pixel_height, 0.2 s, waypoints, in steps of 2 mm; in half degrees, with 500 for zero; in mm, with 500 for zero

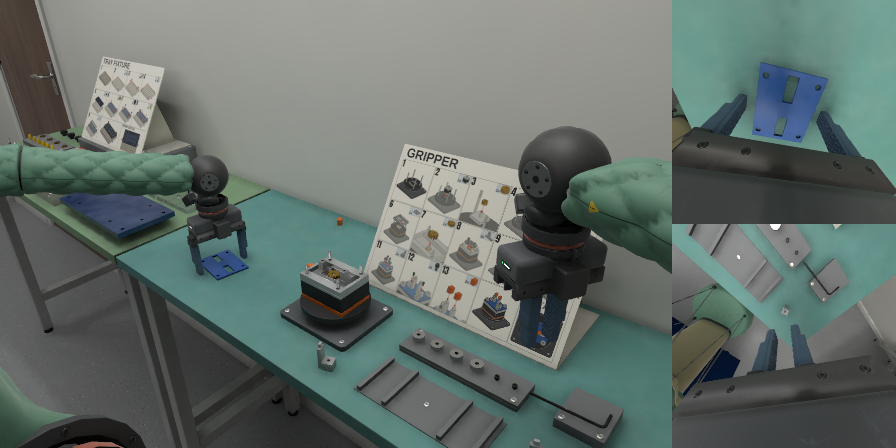R 222 423 511, 0 100 0, 96 0 28, 20. L -292 624 1049, 0 100 0, 80 0 60, 98. Camera 1487, -2 46 89, 100 5 0

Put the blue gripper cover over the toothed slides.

R539331532 L221260431500500500461
